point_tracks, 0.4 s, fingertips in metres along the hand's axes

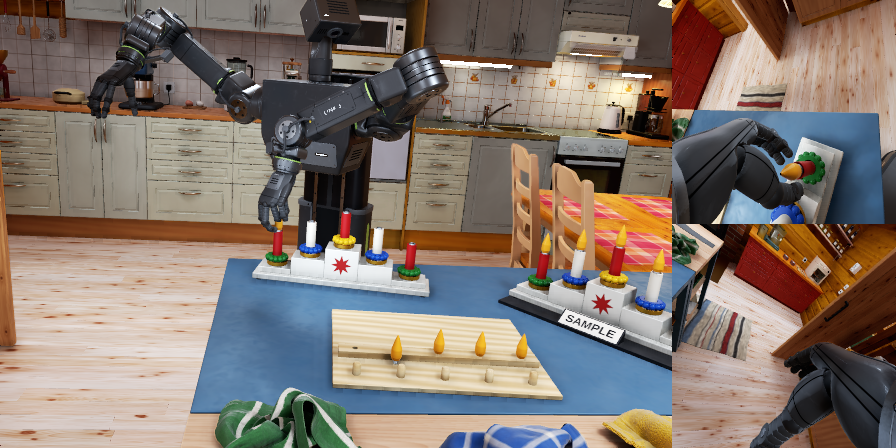R -491 -252 1335, -7 96 27, -42 22 -88, 81, tips 13 -10 103, 18 89 104, 3 90 105, -11 90 102, -24 88 86. L -129 -4 1317, 16 83 54, 59 -52 62, 29, tips 12 -18 104, 20 -60 105, 5 -60 105, -8 -34 55, -18 -32 50. Base. Camera 480, 7 -96 -26
0: (116.3, 56.6, 1.303)
1: (134.0, 110.5, 1.380)
2: (100.9, 112.7, 1.291)
3 thumb: (0.013, -0.010, 0.103)
4 index: (0.018, 0.089, 0.104)
5 middle: (0.003, 0.090, 0.105)
6 ring: (-0.011, 0.090, 0.102)
7 little: (-0.024, 0.088, 0.086)
10: (264.9, 174.2, 1.253)
11: (284.3, 215.5, 1.333)
12: (269.8, 226.9, 1.302)
13 thumb: (0.012, -0.018, 0.104)
14 index: (0.020, -0.060, 0.105)
15 middle: (0.005, -0.060, 0.105)
16 ring: (-0.008, -0.034, 0.055)
17 little: (-0.018, -0.032, 0.050)
base: (0.000, 0.000, 0.000)

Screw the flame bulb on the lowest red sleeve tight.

10: (263.6, 174.1, 1.256)
11: (281.7, 217.9, 1.327)
12: (272.3, 224.6, 1.309)
13 thumb: (0.012, -0.030, 0.104)
14 index: (0.020, -0.049, 0.105)
15 middle: (0.005, -0.049, 0.105)
16 ring: (-0.009, -0.034, 0.055)
